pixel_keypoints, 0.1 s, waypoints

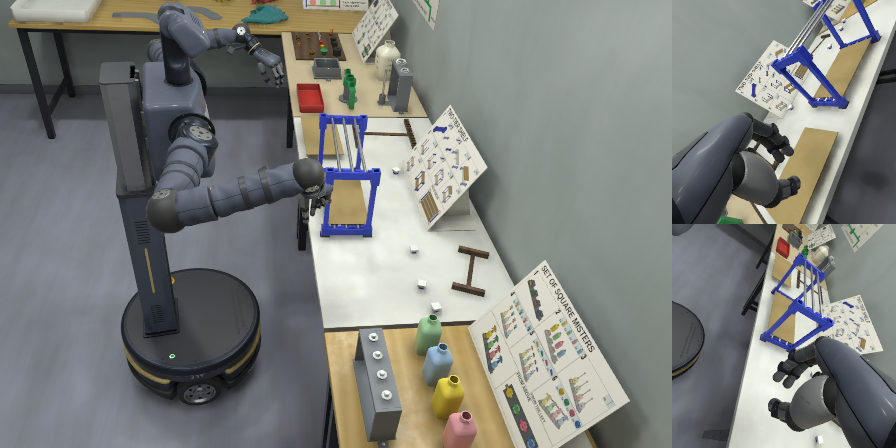R -71 -23 1415, -7 77 63, 18 -62 77, 19, tips 15 30 124, 24 64 125, 6 64 126, -10 40 66, -21 39 60. L -241 -545 2179, 21 79 57, -84 -16 52, 24, tips 15 -28 125, 23 -67 125, 7 -66 125, -10 -40 66, -22 -39 60. Base. Camera 1222, 8 -77 -63

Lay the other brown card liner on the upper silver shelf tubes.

R473427500469494498474477502t500500500i500499500m500500500l499500499 L434246505437290507448290504t500500499i500500500m500500500r500500500l500500500 B500500500
